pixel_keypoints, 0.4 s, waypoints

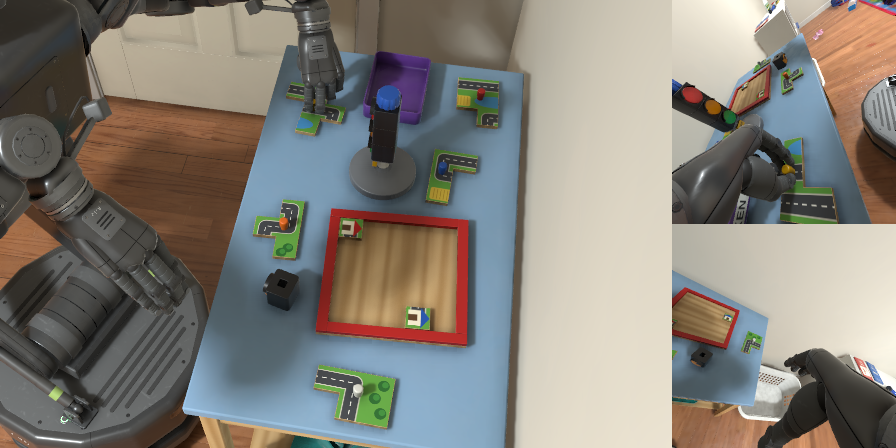R -244 59 1025, 0 57 82, 88 40 -27, 96, tips 15 -12 123, 21 106 124, 4 106 125, -13 107 122, -28 104 102. L -44 -230 1534, -1 57 82, -20 -81 55, 8, tips 15 -35 125, 24 -57 126, 7 -58 126, -10 -40 65, -21 -39 59. Base. Camera 1162, 1 -57 -82

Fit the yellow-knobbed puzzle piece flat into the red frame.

L472234468472301469475312471t500496499i499502499m500504499r500499498l500500498 B500500500
